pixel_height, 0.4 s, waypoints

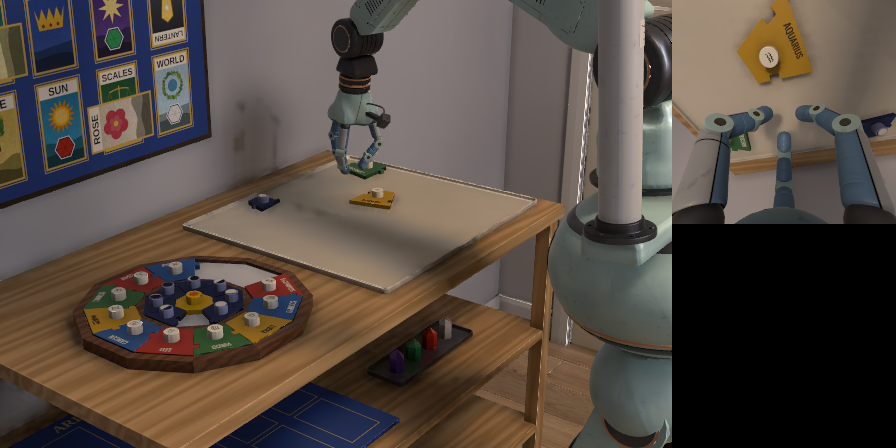R 19 640 1899, -6 100 7, -99 -5 -15, 31, tips 0 -23 146, 21 12 146, -20 12 147. Base. Camera 707, 0 37 93, 100 1 0

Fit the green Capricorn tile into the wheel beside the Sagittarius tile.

R367150049504498501501t500500500i500500500m500500500 B500500500
